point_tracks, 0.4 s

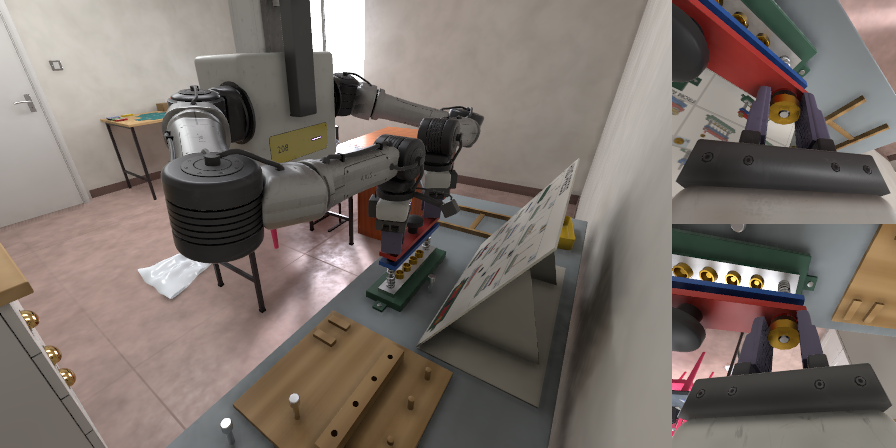R 114 36 638, 4 88 47, -31 45 -83, 29. L 227 -36 765, 4 88 47, 11 -47 88, 29. Base. Camera 472, -4 -88 -47
0: (395.0, 184.7, 0.582)
1: (393.9, 235.2, 0.659)
2: (389.9, 247.4, 0.618)
10: (435.0, 158.9, 0.709)
11: (428.1, 203.7, 0.786)
12: (431.2, 212.4, 0.743)
base: (0.000, 0.000, 0.000)

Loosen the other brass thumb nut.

0: (394.5, 184.4, 0.582)
1: (383.5, 233.7, 0.664)
2: (400.1, 248.6, 0.611)
10: (434.4, 158.8, 0.710)
11: (419.0, 203.5, 0.789)
12: (439.7, 212.3, 0.742)
